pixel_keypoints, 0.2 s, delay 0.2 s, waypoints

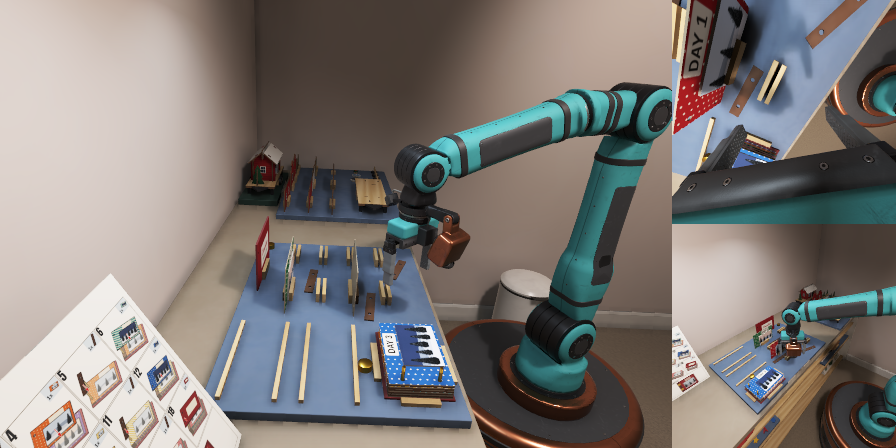R 152 99 900, -5 92 38, 76 -21 62, 110. Base. Camera 532, 5 -92 -38

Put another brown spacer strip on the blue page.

R573477570552565561580537572 B500500500
